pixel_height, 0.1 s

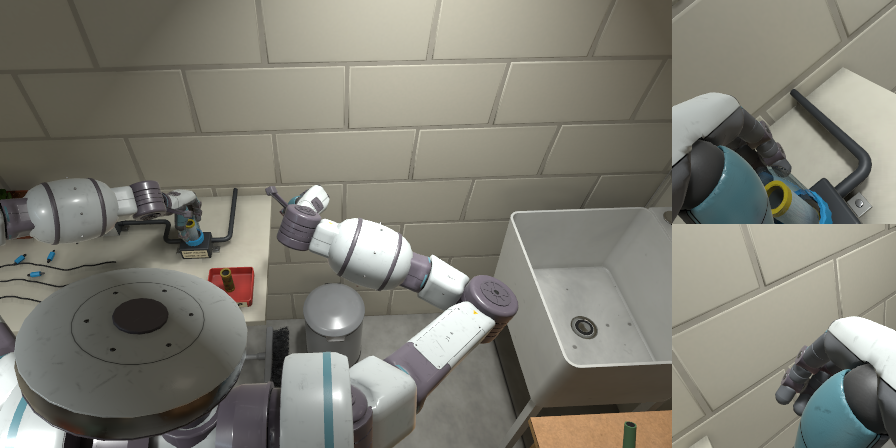R -104 956 906, -46 72 52, 75 -1 67, 48, tips 21 23 153, 30 92 154, 6 92 154. L -426 1087 943, 1 100 -1, -13 -1 -99, 58, tips 21 -19 153, 30 -97 155, 6 -97 154. Base. Camera 1205, 0 75 66, 100 0 0

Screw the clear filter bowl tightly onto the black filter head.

R295204249500500500499t500500500i500500500m500499500 L190225116500456501499t500500500i500500500 B500500500
